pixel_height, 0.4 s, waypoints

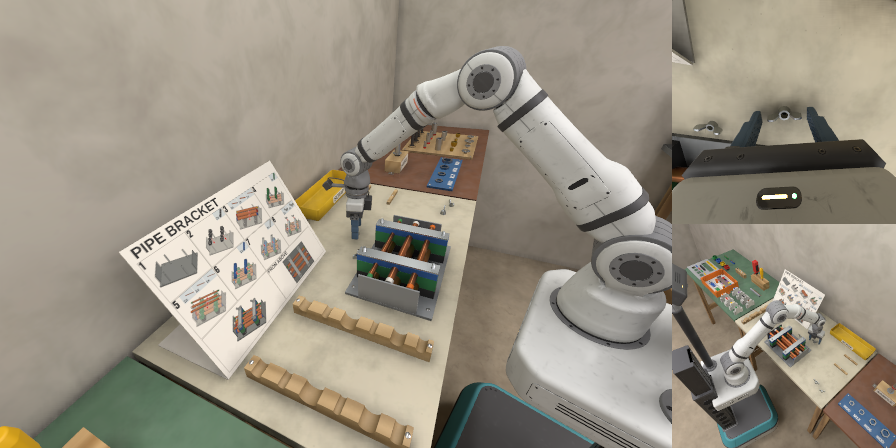R 45 536 800, 0 100 1, 17 0 98, 65. Base. Camera 558, -2 54 84, 100 4 0

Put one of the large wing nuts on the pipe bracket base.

R355229017500500500460 B500500500
